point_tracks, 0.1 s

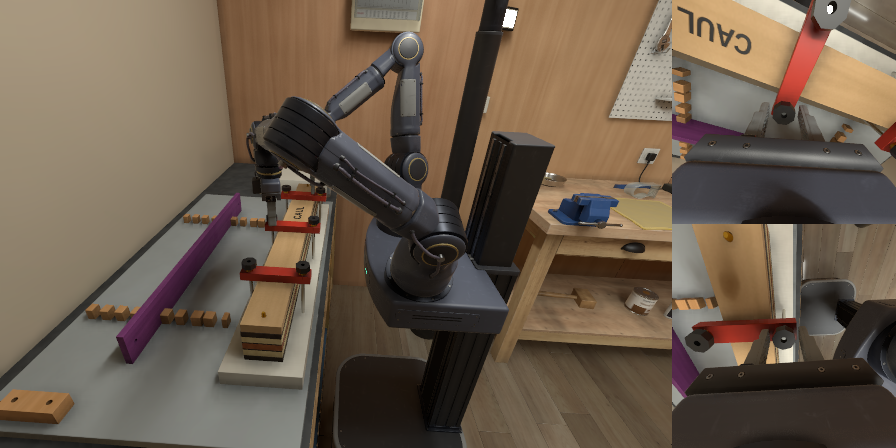R -51 -114 1075, -4 88 47, 100 4 2, 41. L -177 -19 881, -4 88 47, 23 46 -86, 41. Base. Camera 590, 4 -88 -47
0: (320.6, 154.0, 1.018)
1: (310.7, 188.8, 1.074)
2: (328.9, 189.5, 1.075)
10: (268.5, 174.7, 0.826)
11: (271.6, 221.3, 0.855)
12: (270.2, 211.4, 0.908)
base: (0.000, 0.000, 0.000)

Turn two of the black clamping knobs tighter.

0: (320.7, 152.8, 1.016)
1: (310.6, 187.9, 1.069)
2: (328.8, 188.0, 1.076)
10: (268.7, 173.1, 0.823)
11: (273.0, 219.7, 0.855)
12: (268.9, 210.1, 0.905)
